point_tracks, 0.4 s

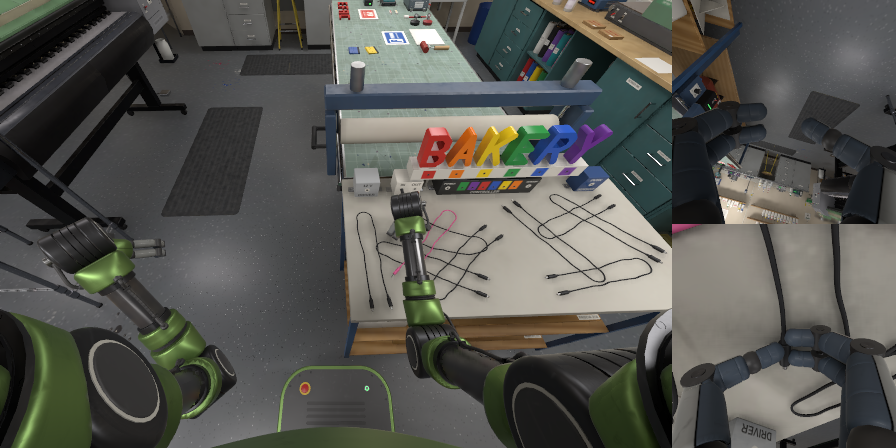R 216 26 897, -7 53 85, -63 64 -45, 1, tips 0 -9 126, 12 9 130, -12 10 130. L -482 73 663, 11 10 99, -98 20 9, 31, tips 0 25 130, 12 -24 131, -12 -24 131. Base. Head 0 55. Camera 750, 0 -57 -82
0: (406.8, 211.2, 0.795)
1: (397.7, 228.4, 0.901)
2: (394.6, 232.4, 0.892)
3: (0.000, -0.009, 0.126)
4: (0.012, 0.009, 0.130)
5: (-0.012, 0.010, 0.130)
10: (103.4, 251.3, 0.545)
11: (141.0, 252.8, 0.666)
12: (159.0, 249.2, 0.661)
13: (0.000, 0.025, 0.130)
14: (0.012, -0.024, 0.131)
15: (-0.012, -0.024, 0.131)
base: (0.000, 0.000, 0.000)
head: (-0.001, 0.960)

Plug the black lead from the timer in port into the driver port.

0: (406.8, 211.2, 0.795)
1: (397.6, 228.6, 0.902)
2: (394.7, 232.3, 0.893)
3: (0.000, 0.003, 0.118)
4: (0.012, -0.002, 0.123)
5: (-0.012, -0.003, 0.123)
10: (103.5, 251.3, 0.545)
11: (141.0, 252.8, 0.666)
12: (159.0, 249.2, 0.661)
13: (0.000, 0.025, 0.129)
14: (0.012, -0.024, 0.130)
15: (-0.012, -0.024, 0.130)
